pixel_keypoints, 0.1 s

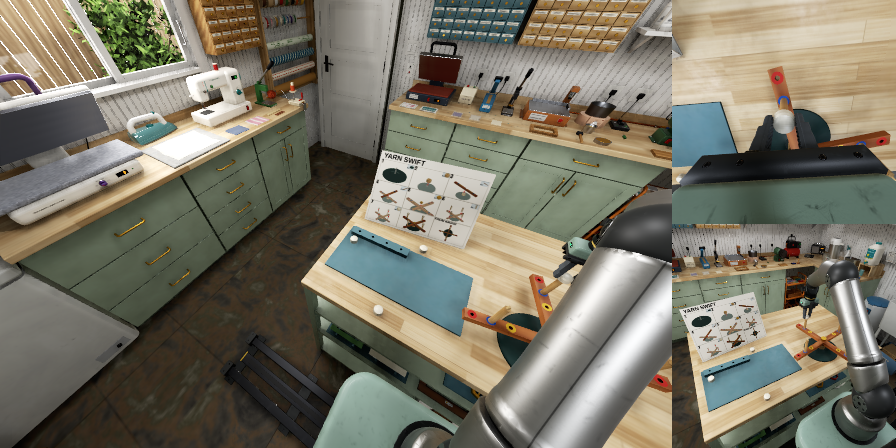R 650 148 630, 0 68 73, 85 38 -36, 30. Base. Camera 727, 0 -69 -73

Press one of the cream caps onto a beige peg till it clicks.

R765539500719572497737582503 B500500500
